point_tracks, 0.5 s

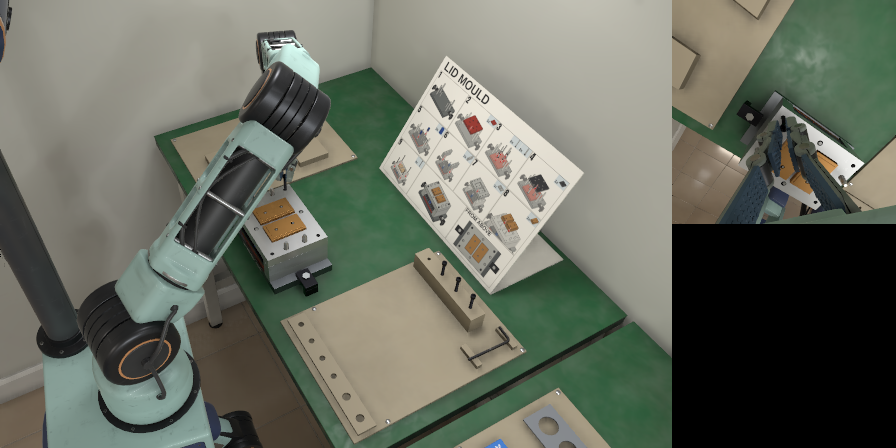R -106 -109 1367, -1 69 73, 99 13 -11, 9. Base. Camera 1059, 1 -68 -73
0: (280.6, 122.8, 1.280)
1: (276.5, 168.6, 1.369)
2: (290.2, 170.3, 1.366)
base: (0.000, 0.000, 0.000)

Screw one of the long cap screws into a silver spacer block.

0: (281.0, 127.8, 1.289)
1: (278.9, 173.2, 1.377)
2: (288.5, 174.4, 1.375)
